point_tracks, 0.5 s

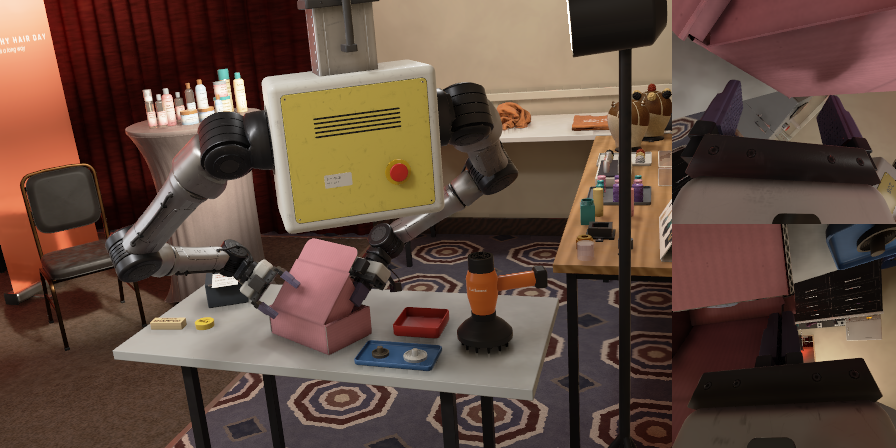R 47 189 1894, -48 83 -29, 69 15 -70, 2. L -133 190 1914, 80 59 -3, 58 -80 -14, 87. Base. Camera 830, -11 -95 -28
0: (375.7, 257.7, 1.929)
1: (350.6, 296.9, 1.902)
2: (356.8, 298.9, 1.886)
10: (245.1, 269.5, 1.917)
11: (295.1, 280.9, 1.906)
12: (270.8, 314.1, 1.921)
base: (0.000, 0.000, 0.000)

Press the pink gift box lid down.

0: (375.7, 257.7, 1.929)
1: (348.7, 296.3, 1.907)
2: (358.9, 299.5, 1.882)
10: (250.0, 273.2, 1.927)
11: (299.7, 284.6, 1.916)
12: (275.5, 317.5, 1.931)
